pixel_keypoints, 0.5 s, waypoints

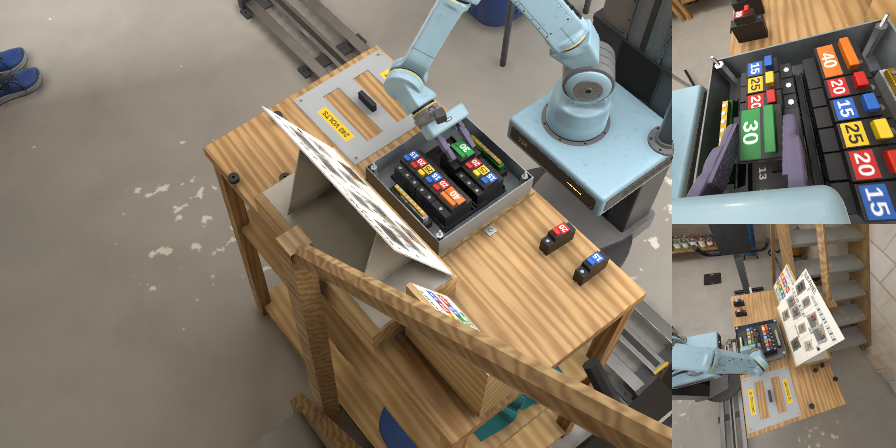R 258 -154 1884, 54 84 1, -81 52 -28, 43. Base. Camera 1613, -6 -54 -84

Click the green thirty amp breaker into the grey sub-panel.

R587338509625397508606414509 B500500500
